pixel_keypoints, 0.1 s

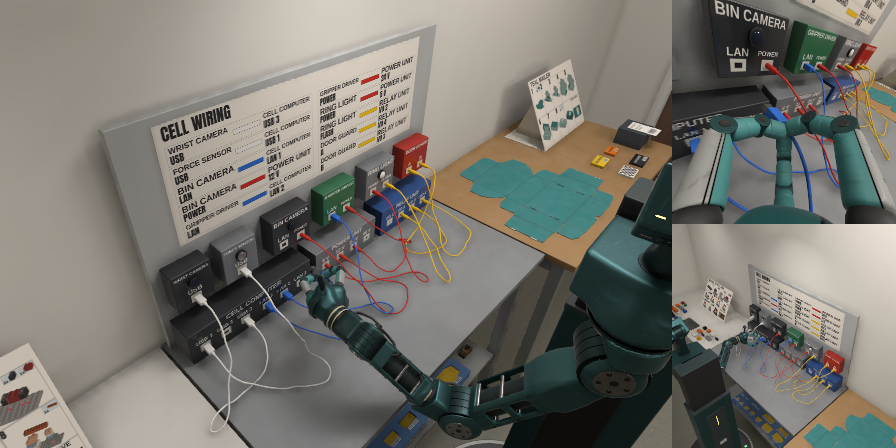R -31 128 1170, -11 -44 89, 96 19 21, 1, tips 0 -6 135, 8 5 138, -9 5 137. Base. Camera 976, 1 -79 -61

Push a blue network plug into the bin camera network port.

R477605531468554519479554519t500509493i481489483m517490484 B500500500
